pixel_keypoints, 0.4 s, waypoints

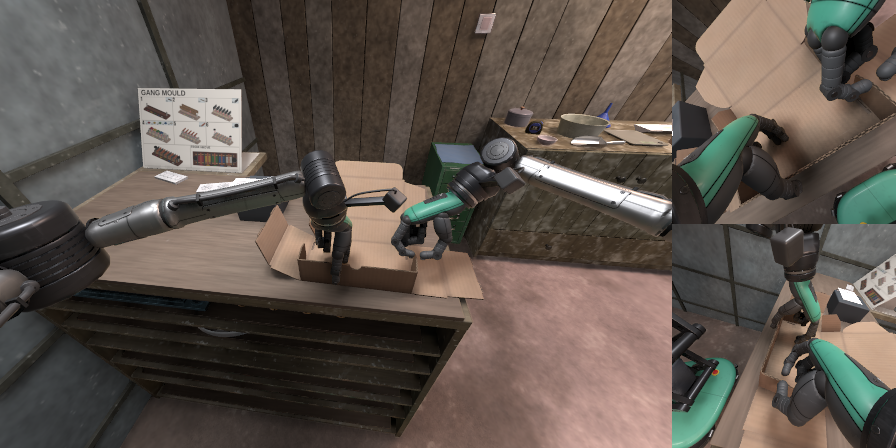R 152 68 474, -9 95 28, -97 -15 20, 2, tips 19 34 105, 20 58 107, 7 45 63, -10 42 56, -22 41 51. L 7 85 504, -3 93 36, -16 36 -92, 63, tips 15 -5 124, 23 -82 126, 6 -84 125, -10 -40 66, -21 -39 60. Base. Head 6 32. Camera 422, -1 -78 -63

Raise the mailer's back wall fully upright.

R626428391613525454587515460t496483502i496519500m500498511r500498508l501498507 L505486526498585510505553521t501493500i502487500m500492501r500500500l500500500 B500500500 E500500
